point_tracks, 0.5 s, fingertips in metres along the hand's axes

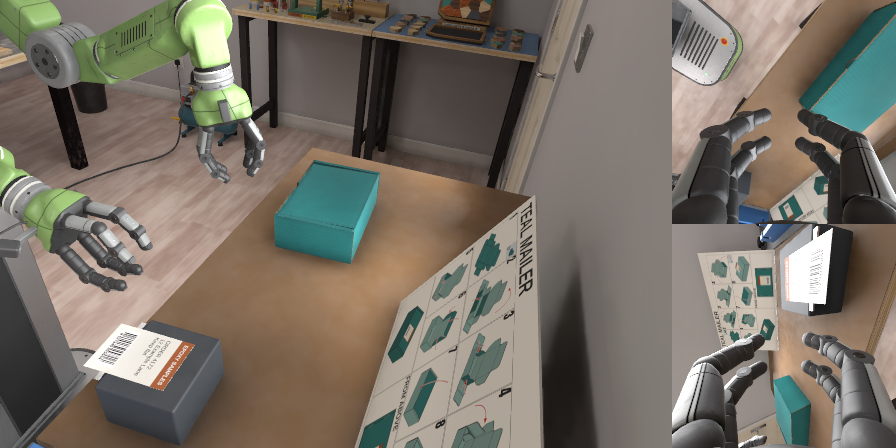R -291 55 674, 84 55 5, -46 64 61, 41, tips 18 -29 147, 18 29 147, -18 29 147, -18 -29 147. L -177 -99 851, 10 83 55, 94 -27 23, 29, tips 19 22 147, 18 -22 147, -18 -23 146, -18 22 146. Base. Camera 593, 6 -81 -58
0: (54.7, 215.4, 0.668)
1: (132.9, 248.9, 0.655)
2: (124.3, 274.7, 0.693)
3 thumb: (0.018, -0.029, 0.147)
4 index: (0.018, 0.029, 0.147)
5 middle: (-0.018, 0.029, 0.147)
6 ring: (-0.018, -0.029, 0.147)
10: (219.6, 101.7, 0.785)
11: (248.6, 163.8, 0.857)
12: (221.7, 170.3, 0.845)
13 thumb: (0.019, 0.022, 0.147)
14 index: (0.018, -0.022, 0.147)
15 middle: (-0.018, -0.023, 0.146)
16 ring: (-0.018, 0.022, 0.146)
base: (0.000, 0.000, 0.000)

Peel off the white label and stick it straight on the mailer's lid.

0: (54.5, 215.1, 0.668)
1: (132.7, 248.6, 0.655)
2: (124.1, 274.5, 0.693)
10: (219.5, 101.4, 0.786)
11: (248.4, 163.6, 0.857)
12: (221.5, 170.1, 0.846)
base: (-0.038, -0.093, 0.009)
